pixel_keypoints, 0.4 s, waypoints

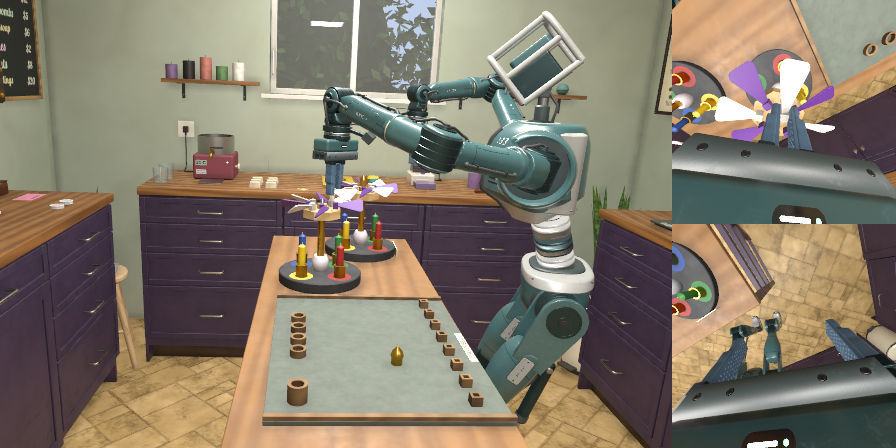R 260 -220 1865, -4 97 24, 24 -23 94, 110. L -7 -82 1346, -7 97 22, -67 12 -73, 11. Base. Camera 1368, 4 -97 -24

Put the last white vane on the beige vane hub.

R579346500 L498377502493452505499451499 B500500500
